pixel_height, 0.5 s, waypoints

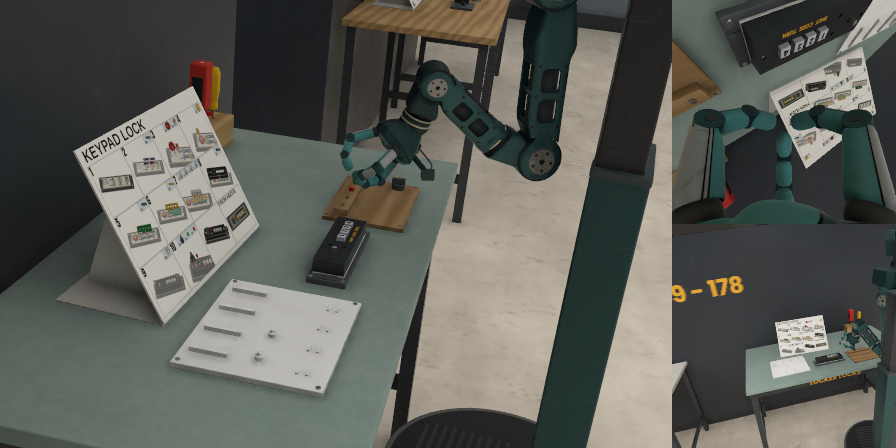R 83 619 1642, -75 60 -28, -43 -76 -48, 20, tips 0 -19 137, 16 9 136, -15 9 137. Base. Camera 744, 4 40 91, 100 -9 0

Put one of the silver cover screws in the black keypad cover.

R349154143568437489498t500502500i499499500m500499500 B500500500
